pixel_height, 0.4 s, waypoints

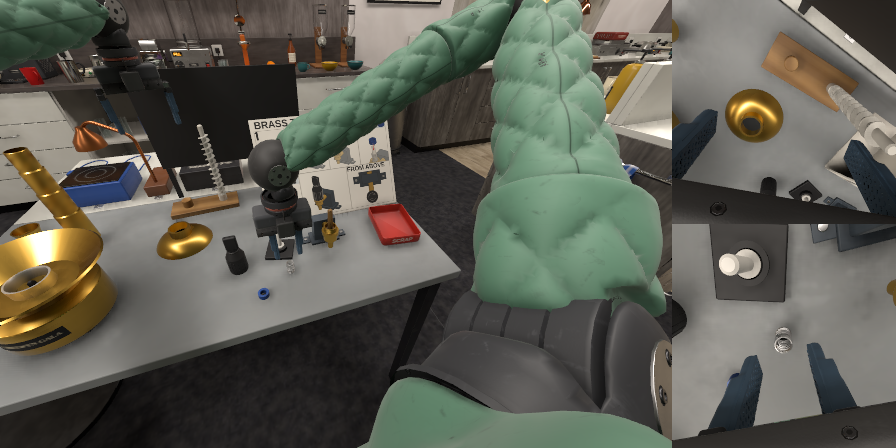R -107 404 402, 0 100 0, 95 0 32, 40. L -453 195 627, 0 100 0, 77 0 64, 110. Camera 476, 0 63 78, 100 0 0

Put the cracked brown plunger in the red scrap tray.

R288219152501499499500 L149122281
